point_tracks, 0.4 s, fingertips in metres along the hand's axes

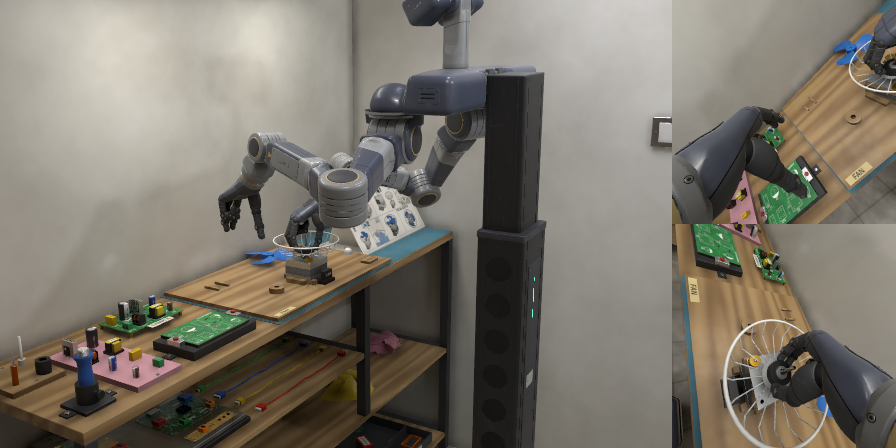R -80 60 2022, 2 97 24, -97 7 -22, 34, tips 15 23 124, 24 72 125, 6 72 125, -9 40 64, -21 39 58. L -212 14 1746, 2 97 25, 71 16 -69, 96, tips 15 12 123, 24 -106 124, 6 -106 125, -10 -40 66, -21 -39 59. Base. Camera 1476, -2 -97 -24
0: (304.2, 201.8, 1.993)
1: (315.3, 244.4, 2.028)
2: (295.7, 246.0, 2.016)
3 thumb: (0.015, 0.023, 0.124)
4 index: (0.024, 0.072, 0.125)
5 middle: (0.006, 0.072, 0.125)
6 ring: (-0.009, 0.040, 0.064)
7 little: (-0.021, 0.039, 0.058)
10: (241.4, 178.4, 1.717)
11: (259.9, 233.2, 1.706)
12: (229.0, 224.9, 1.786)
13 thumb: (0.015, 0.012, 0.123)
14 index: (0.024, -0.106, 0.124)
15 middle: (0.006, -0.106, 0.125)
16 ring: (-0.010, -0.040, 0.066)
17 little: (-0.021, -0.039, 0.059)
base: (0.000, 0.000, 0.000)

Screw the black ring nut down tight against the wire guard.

0: (304.0, 201.7, 1.993)
1: (312.3, 245.2, 2.019)
2: (298.6, 245.1, 2.023)
3 thumb: (0.019, 0.051, 0.116)
4 index: (0.022, 0.056, 0.121)
5 middle: (0.005, 0.056, 0.120)
6 ring: (-0.009, 0.040, 0.061)
7 little: (-0.020, 0.040, 0.055)
10: (241.4, 178.5, 1.716)
11: (259.9, 233.2, 1.706)
12: (228.9, 224.9, 1.786)
15 middle: (0.006, -0.106, 0.126)
